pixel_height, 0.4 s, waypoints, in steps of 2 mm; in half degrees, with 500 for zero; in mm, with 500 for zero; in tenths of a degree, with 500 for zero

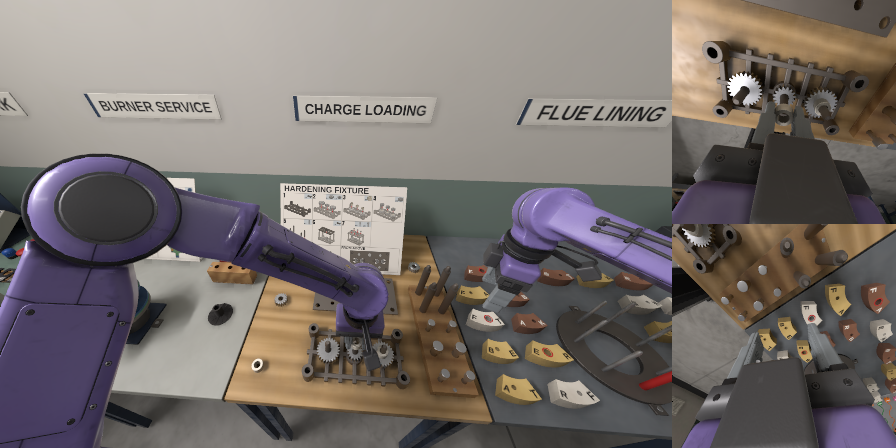R 336 417 283, 0 100 0, 45 0 89, 66. L 48 546 235, 0 100 0, 100 0 -6, 26. Base. Camera 1484, 0 63 78, 100 0 0

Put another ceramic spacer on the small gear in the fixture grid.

R491290533 L354347449500500500474 B500500500
